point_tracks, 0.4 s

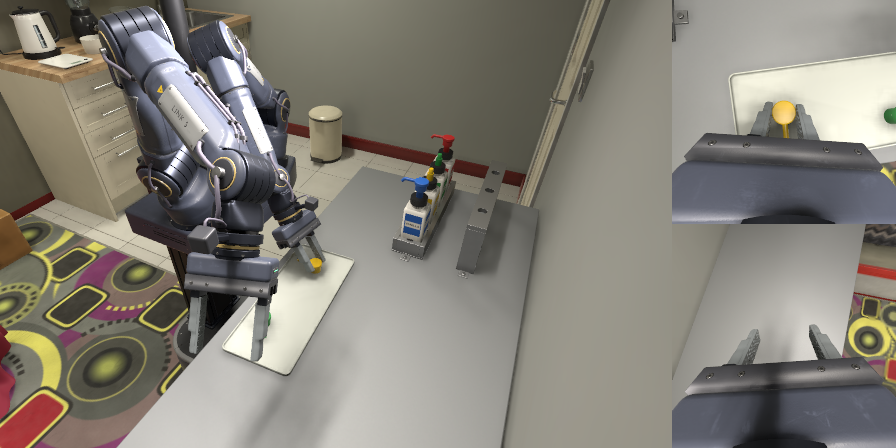R -144 162 534, -9 100 0, -99 -9 10, 72. L -52 94 991, 44 86 24, -60 49 -63, 32. Base. Camera 722, 0 -79 -62
0: (234.0, 255.0, 0.534)
1: (259.3, 349.7, 0.529)
2: (192.7, 341.1, 0.539)
10: (290.9, 219.0, 0.962)
11: (307.0, 267.2, 0.975)
12: (320.5, 255.6, 1.007)
base: (0.000, 0.000, 0.000)

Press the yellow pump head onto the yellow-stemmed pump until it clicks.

0: (234.0, 254.6, 0.534)
1: (259.3, 349.3, 0.529)
2: (192.6, 340.8, 0.539)
10: (289.7, 190.5, 0.913)
11: (311.0, 238.1, 0.936)
12: (316.5, 233.7, 0.949)
